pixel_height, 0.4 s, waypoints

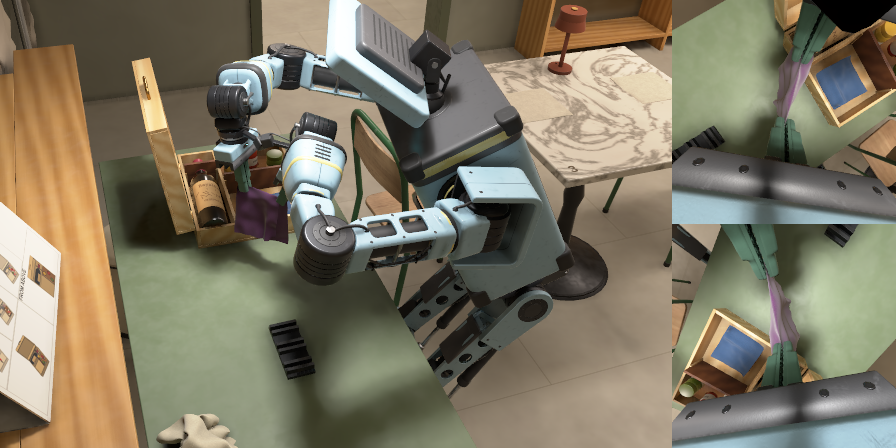R -173 979 1363, 14 99 -6, -44 0 -90, 2. L -83 976 1315, -33 93 17, 44 -1 90, 2. Base. Camera 1192, 2 62 78, 100 -3 0

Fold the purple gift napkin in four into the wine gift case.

R243170220501530499501 L273188223500531501499 B500500500
